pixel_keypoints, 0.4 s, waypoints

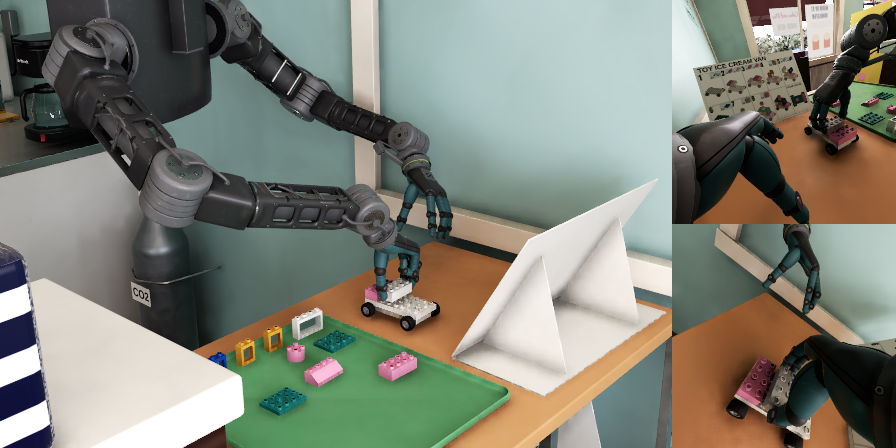R 116 125 1746, 3 94 35, 67 -28 69, 57, tips 15 11 124, 23 83 125, 6 83 125, -10 43 56. L 173 11 1906, -21 98 -4, -59 -10 80, 96, tips 15 12 123, 21 -106 124, 4 -106 125, -13 -107 122. Base. Camera 776, -3 -94 -34

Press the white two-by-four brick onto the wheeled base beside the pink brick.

R556510503546602506567587500t503541489i498477496m500479495r500500500 L591425500 B500500500
